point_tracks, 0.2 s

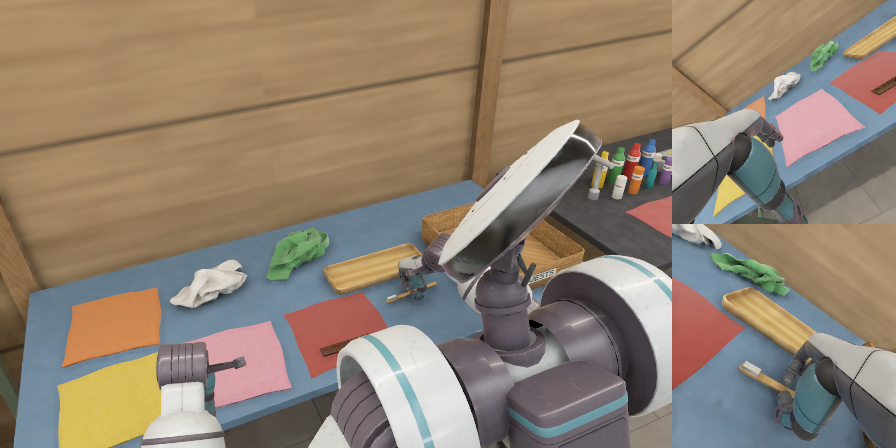R 233 215 1660, 5 84 54, -41 -48 78, 0, tips 25 42 134, 27 71 136, 9 55 81. L -287 377 1172, 4 84 55, 38 49 -78, 119, tips 21 14 152, 30 -130 154, 6 -130 154. Base. Camera 1898, -4 -84 -55
0: (411.4, 261.3, 1.596)
1: (411.9, 294.3, 1.652)
2: (408.5, 290.5, 1.668)
3: (0.025, 0.042, 0.134)
4: (0.027, 0.071, 0.136)
5: (0.009, 0.055, 0.081)
10: (193.6, 356.6, 1.107)
11: (210.3, 419.8, 1.118)
12: (198.1, 372.6, 1.227)
13: (0.021, 0.014, 0.152)
14: (0.030, -0.130, 0.154)
15: (0.006, -0.130, 0.154)
base: (0.000, 0.000, 0.000)

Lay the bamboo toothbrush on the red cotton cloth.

0: (411.4, 259.4, 1.592)
1: (411.9, 292.5, 1.649)
2: (408.6, 288.8, 1.664)
3: (0.025, 0.046, 0.132)
4: (0.028, 0.067, 0.134)
5: (0.009, 0.055, 0.080)
10: (193.6, 356.7, 1.107)
11: (210.2, 419.8, 1.118)
12: (198.1, 372.6, 1.227)
